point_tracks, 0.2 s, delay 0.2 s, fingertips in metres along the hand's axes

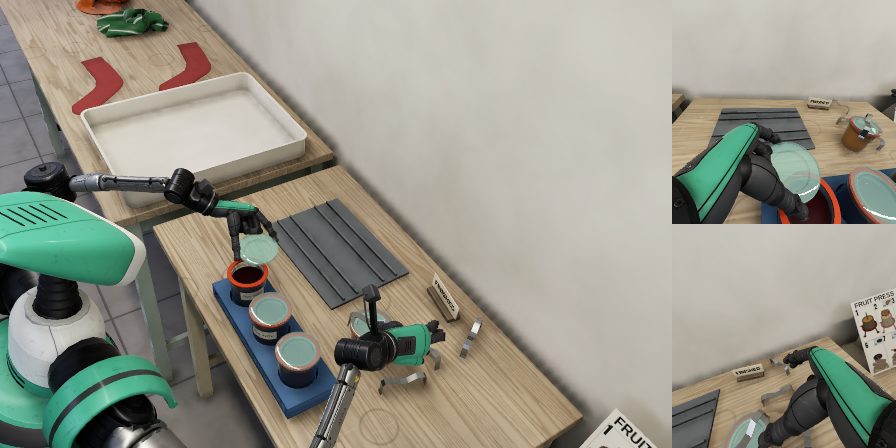R 140 204 1257, -1 -3 100, 100 5 1, 96, tips 15 -12 123, 24 105 124, 7 107 125, -10 40 66, -21 39 60. L -184 51 1467, 39 91 11, -78 39 -49, 63, tips 15 8 124, 15 -96 126, 6 -45 62, -10 -43 56, -22 -42 51. Base. Camera 1186, 5 -74 -68
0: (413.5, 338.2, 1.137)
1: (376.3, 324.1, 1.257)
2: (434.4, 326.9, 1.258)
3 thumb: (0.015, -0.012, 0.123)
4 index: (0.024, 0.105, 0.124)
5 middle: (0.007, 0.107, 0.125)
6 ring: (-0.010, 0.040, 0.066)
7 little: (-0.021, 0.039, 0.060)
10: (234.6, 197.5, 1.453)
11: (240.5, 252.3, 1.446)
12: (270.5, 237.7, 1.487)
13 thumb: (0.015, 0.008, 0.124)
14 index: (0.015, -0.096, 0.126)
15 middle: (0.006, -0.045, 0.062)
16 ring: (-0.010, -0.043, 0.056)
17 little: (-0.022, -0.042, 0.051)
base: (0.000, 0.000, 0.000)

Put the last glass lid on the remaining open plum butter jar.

0: (413.6, 338.3, 1.137)
1: (376.4, 324.2, 1.257)
2: (434.5, 327.1, 1.258)
4 index: (0.024, 0.106, 0.124)
6 ring: (-0.010, 0.040, 0.067)
10: (226.0, 208.2, 1.433)
11: (230.1, 263.0, 1.427)
12: (257.2, 252.7, 1.456)
13 thumb: (0.016, -0.006, 0.127)
14 index: (0.016, -0.082, 0.127)
